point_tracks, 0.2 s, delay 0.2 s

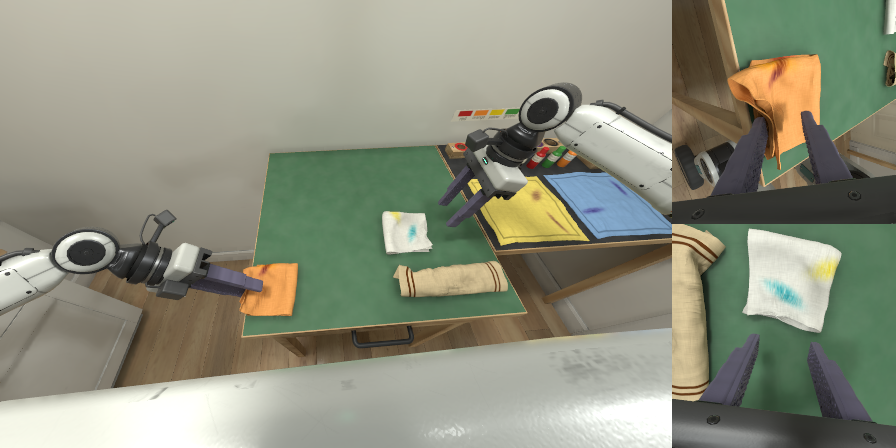R 278 -31 550, -19 57 80, -3 -81 58, 56. L -188 141 490, 64 41 65, 76 -42 -49, 40. Base. Head -6 54. Camera 1321, 0 -58 -81
0: (483.4, 173.9, 0.454)
1: (453.2, 223.0, 0.528)
2: (443.4, 198.8, 0.572)
10: (190.6, 273.3, 0.412)
11: (256.9, 283.7, 0.475)
12: (241.3, 291.3, 0.504)
base: (0.000, 0.000, 0.000)
head: (-0.098, 0.949)

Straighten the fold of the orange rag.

0: (483.4, 173.8, 0.454)
1: (453.2, 222.9, 0.528)
2: (443.4, 198.8, 0.572)
10: (200.7, 270.4, 0.405)
11: (261.5, 284.8, 0.482)
12: (241.8, 291.2, 0.503)
head: (-0.101, 0.949)
